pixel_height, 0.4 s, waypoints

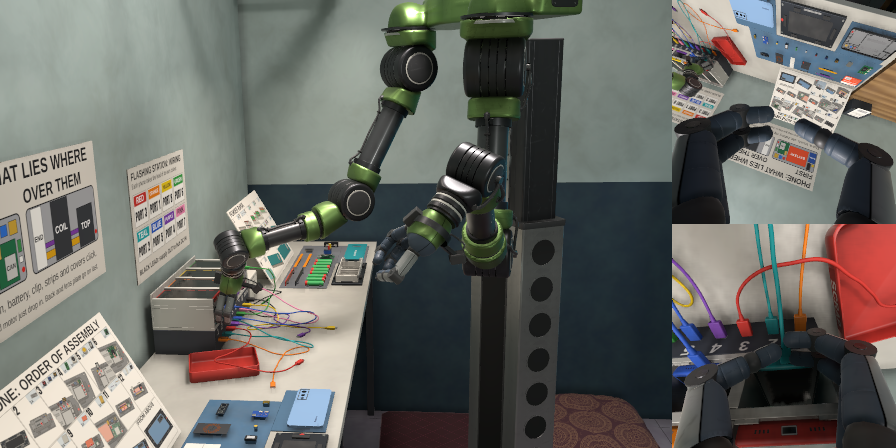R -312 657 1713, -21 98 2, -10 0 -99, 4, tips 0 -11 127, 12 8 129, -12 12 130. L 63 340 1092, -68 68 28, -13 26 -96, 20, tips 0 19 129, 12 -18 130, -12 -18 131. Base. Camera 735, -1 23 97, 100 3 0

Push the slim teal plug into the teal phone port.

R224320078500500500502t500496501i500506500m500502499 L377272396500500500499t500500501i500499500m500500500 B500500500
